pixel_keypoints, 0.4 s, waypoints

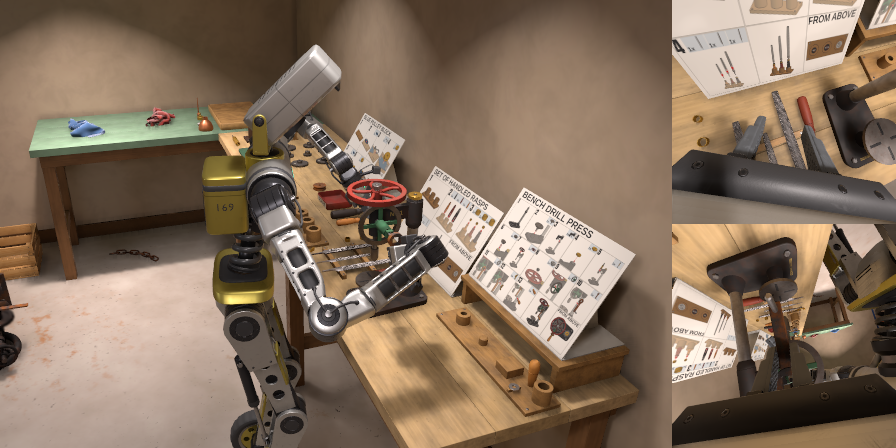R 160 79 1584, -30 7 95, -94 14 -30, 17. L 126 -24 1954, 52 81 28, -18 42 -89, 50. Base. Camera 1005, 1 -90 -44

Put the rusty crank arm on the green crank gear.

R575538508559539506553540509 L519443500536494500539481500 B500500500
